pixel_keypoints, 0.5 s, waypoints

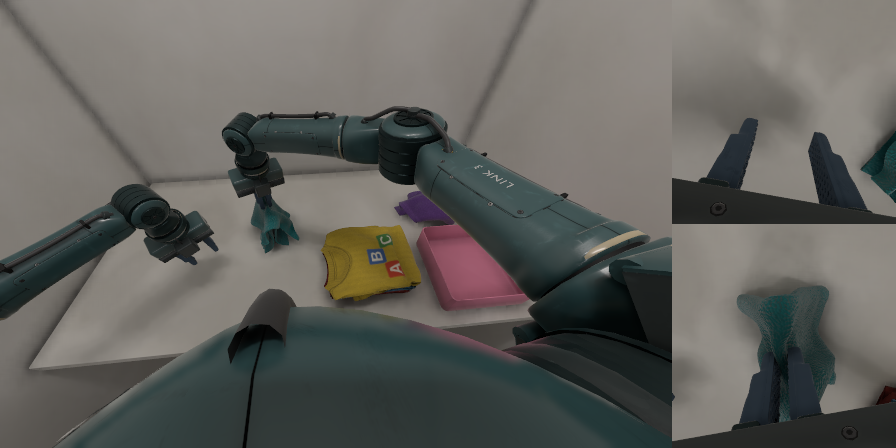R -189 -56 596, -8 53 84, 88 -36 32, 9. L -334 73 562, -2 49 87, 76 -56 33, 46. Base. Head -14 50. Camera 1331, 0 -64 -77

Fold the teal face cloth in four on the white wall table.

R413389396420451415429446412 L338508501380529502352555497
